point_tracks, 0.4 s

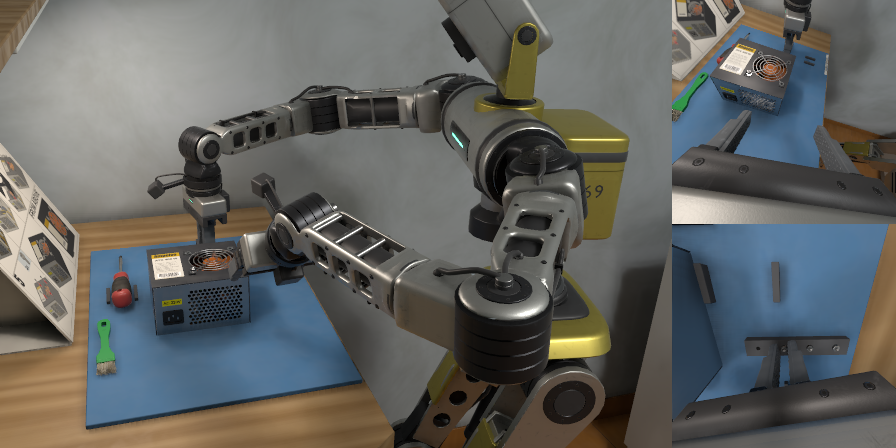R -246 51 1333, -2 92 40, -49 -35 80, 12. L -101 63 1024, -32 30 90, 92 -13 37, 88. Base. Camera 612, 2 -92 -40
0: (202.4, 190.8, 1.285)
1: (209.1, 253.1, 1.320)
2: (203.2, 246.5, 1.345)
10: (286.9, 243.3, 0.916)
11: (300.6, 260.5, 1.044)
12: (230.3, 272.0, 1.004)
base: (0.000, 0.000, 0.000)

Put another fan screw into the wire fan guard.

0: (202.2, 186.8, 1.282)
1: (207.7, 248.0, 1.321)
2: (204.1, 244.0, 1.337)
10: (286.9, 243.2, 0.916)
11: (300.6, 260.4, 1.044)
12: (230.4, 271.9, 1.004)
